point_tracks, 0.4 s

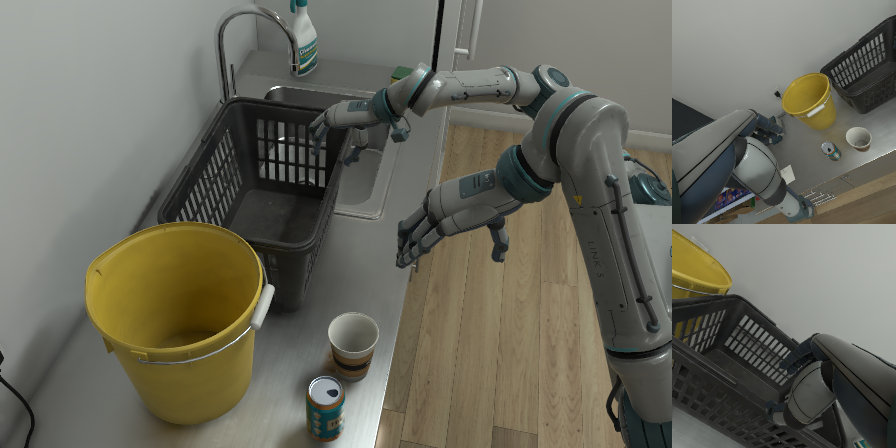R -7 -134 1337, -28 66 70, -93 -36 -4, 50, tips 15 15 122, 21 80 123, 4 80 123, -12 81 119, -28 82 106. L 139 30 850, -1 73 69, 99 8 -7, 93, tips 15 10 122, 21 -103 119, 4 -105 123, -13 -106 119, -28 -102 98. Camera 1100, 1 -73 -69
0: (350.0, 104.1, 1.253)
1: (348.3, 159.3, 1.339)
2: (314.3, 146.2, 1.336)
3: (0.015, 0.015, 0.122)
4: (0.021, 0.080, 0.123)
5: (0.004, 0.080, 0.123)
6: (-0.012, 0.081, 0.119)
7: (-0.028, 0.082, 0.106)
10: (462.7, 171.1, 0.768)
11: (496.6, 251.7, 0.846)
12: (403.0, 244.3, 0.854)
13: (0.015, 0.010, 0.122)
14: (0.021, -0.103, 0.119)
15: (0.004, -0.105, 0.123)
16: (-0.013, -0.106, 0.119)
17: (-0.028, -0.102, 0.098)

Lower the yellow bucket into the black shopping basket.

0: (349.2, 129.8, 1.291)
1: (344.5, 180.9, 1.376)
2: (316.7, 170.1, 1.373)
3: (0.015, 0.021, 0.122)
4: (0.021, 0.074, 0.123)
5: (0.004, 0.075, 0.123)
6: (-0.012, 0.075, 0.119)
7: (-0.028, 0.077, 0.107)
10: (462.6, 170.9, 0.768)
11: (496.5, 251.5, 0.847)
12: (402.8, 244.1, 0.854)
